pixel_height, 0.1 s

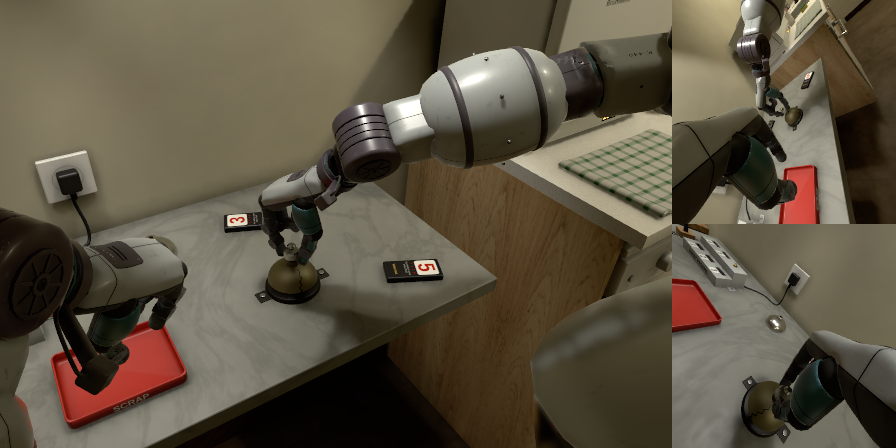R -61 562 711, 0 100 1, -84 -1 53, 9, tips 22 37 153, 23 78 155, 9 55 79. L -207 452 421, -24 95 21, -51 6 -86, 19, tips 21 -31 153, 22 -85 155, 9 -54 93. Camera 640, 1 58 81, 100 -2 0

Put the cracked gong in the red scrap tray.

R290249078499469500491t501513497i502485495m500500500 L137332187t500500500i500500500m500500500
